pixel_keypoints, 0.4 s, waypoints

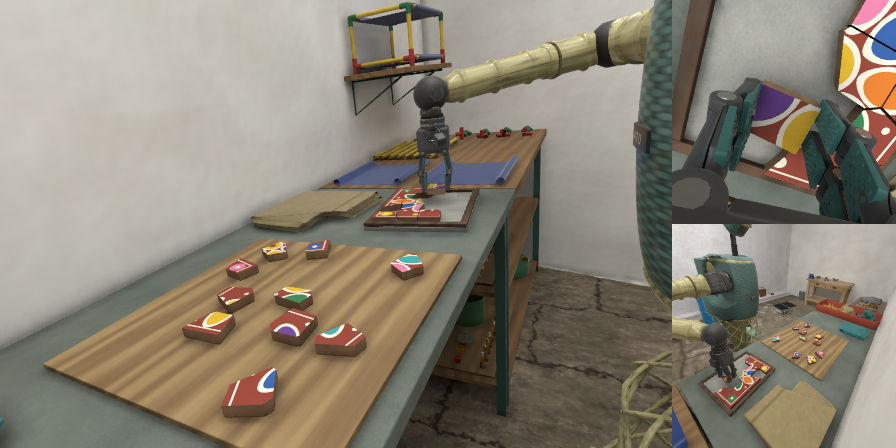R 270 -112 1117, 13 94 32, -95 3 31, 47. Base. Camera 344, -13 -94 -31

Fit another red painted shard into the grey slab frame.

R596372500608438502588440499 B500500500
